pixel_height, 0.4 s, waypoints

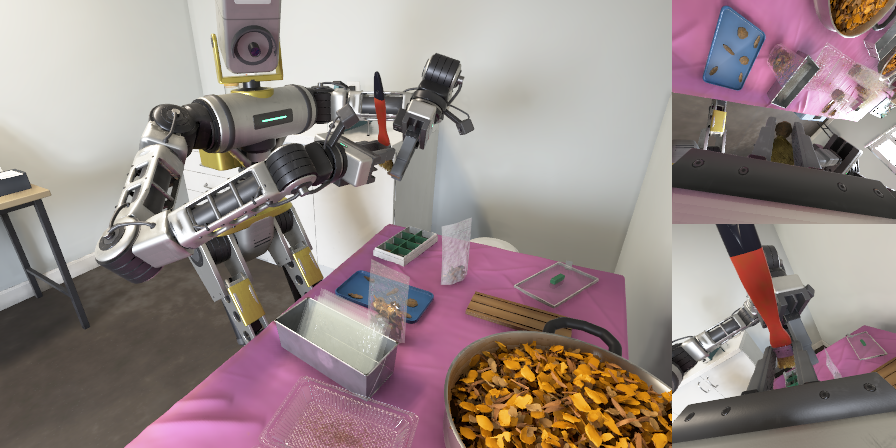R 76 179 695, 71 7 71, 67 25 -70, 25. L 110 224 706, -44 79 -42, -16 -53 -83, 23. Base. Camera 520, -1 42 91, 100 4 0

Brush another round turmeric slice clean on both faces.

R378154336500500500490 L397171296500501499498 B500500500
